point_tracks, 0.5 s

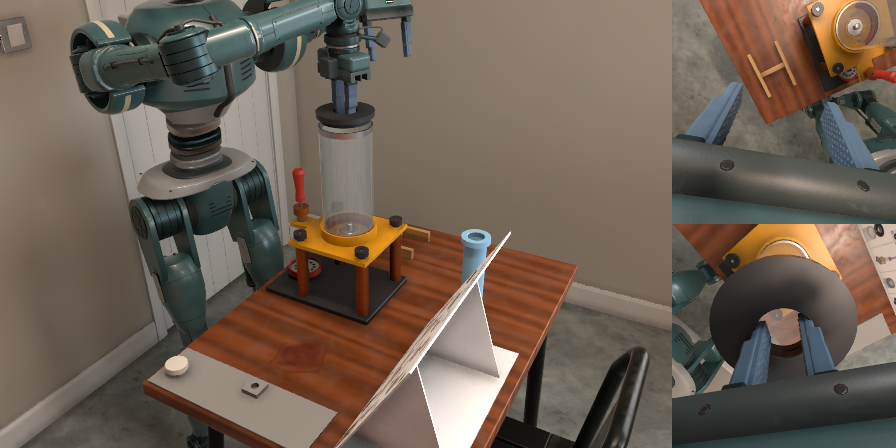R 18 -220 1233, 4 88 48, 58 37 -73, 27. L 120 -379 1384, 13 96 24, -93 20 -30, 73. Base. Camera 818, -4 -88 -47
0: (341.9, 50.3, 1.176)
1: (337.0, 108.8, 1.250)
2: (351.0, 114.4, 1.216)
10: (383.1, -4.4, 1.355)
11: (369.7, 54.9, 1.370)
12: (407.9, 49.9, 1.397)
base: (0.000, 0.000, 0.000)

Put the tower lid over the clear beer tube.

0: (344.7, 53.2, 1.171)
1: (336.1, 109.4, 1.253)
2: (352.4, 117.6, 1.216)
10: (383.0, -4.4, 1.355)
11: (369.6, 54.9, 1.370)
12: (407.9, 49.9, 1.397)
